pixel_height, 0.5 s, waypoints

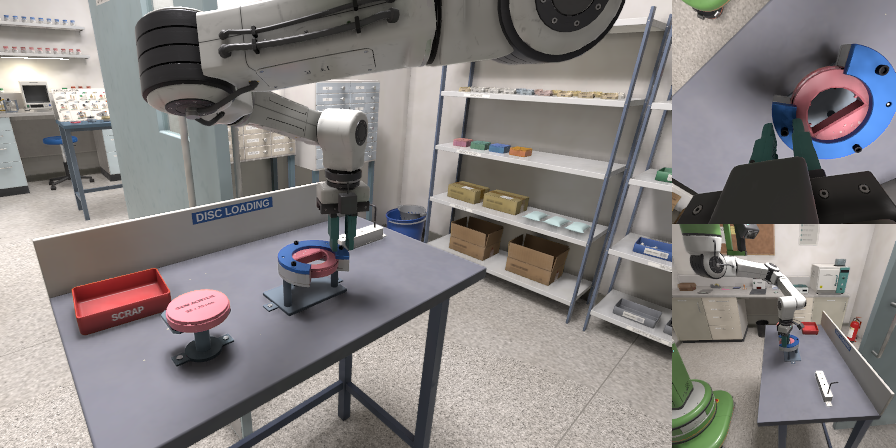R 17 323 726, 0 100 1, -97 0 -24, 22. Base. Camera 441, 1 36 93, 100 -2 0

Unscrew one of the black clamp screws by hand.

R341242118500495500478 B500500500
